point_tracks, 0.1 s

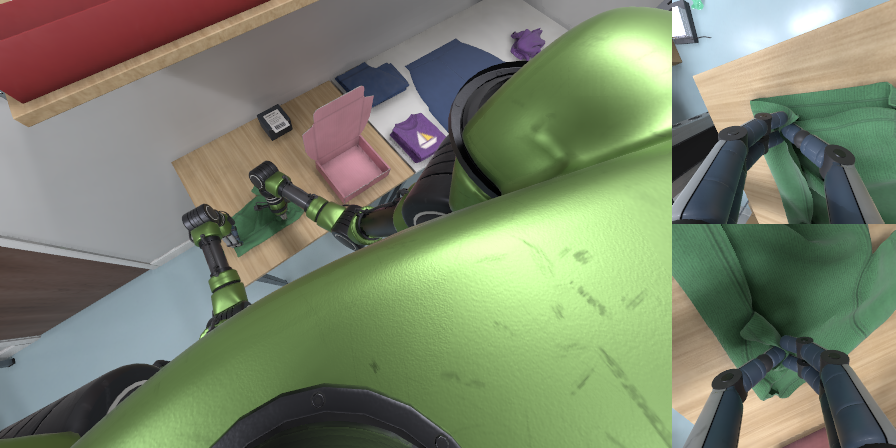R -221 -60 936, -6 13 99, -32 -94 11, 0, tips 0 -7 146, 12 4 147, -12 4 147. L -395 71 901, 15 62 77, -25 -73 64, 0, tips 0 6 145, 12 -4 147, -12 -6 147. Base. Camera 1709, 0 -31 -95
0: (276.5, 202.2, 0.817)
1: (282.8, 210.9, 0.935)
2: (281.3, 206.4, 0.937)
3: (0.000, -0.007, 0.146)
4: (0.012, 0.004, 0.147)
5: (-0.012, 0.004, 0.147)
10: (220.5, 222.2, 0.808)
11: (236.9, 238.8, 0.907)
12: (236.8, 242.7, 0.895)
13: (0.000, 0.006, 0.145)
14: (0.012, -0.004, 0.147)
15: (-0.012, -0.006, 0.147)
base: (0.000, 0.000, 0.000)

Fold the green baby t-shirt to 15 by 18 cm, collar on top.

0: (276.5, 202.0, 0.820)
1: (282.7, 210.7, 0.937)
2: (281.3, 206.2, 0.939)
3: (0.000, 0.011, 0.136)
4: (0.012, -0.009, 0.140)
5: (-0.012, -0.008, 0.140)
10: (220.3, 223.1, 0.806)
11: (236.5, 238.3, 0.908)
12: (236.6, 242.3, 0.897)
13: (0.000, -0.010, 0.135)
14: (0.012, 0.009, 0.139)
15: (-0.012, 0.006, 0.140)
